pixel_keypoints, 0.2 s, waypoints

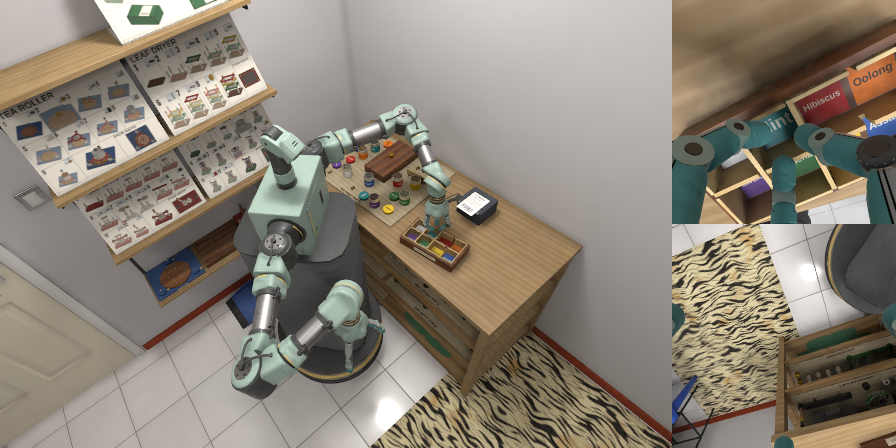R 54 329 1091, 14 63 76, 21 -77 60, 142, tips 0 -82 147, 71 41 147, -71 41 147. L 399 9 1524, 18 67 72, 75 38 -54, 20, tips 0 17 146, 17 -9 147, -15 -9 147. Base. Camera 1306, -14 -63 -76

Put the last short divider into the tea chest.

R513643500 L595450516598484519592481513t500501500i499500499m500501500 B500500500
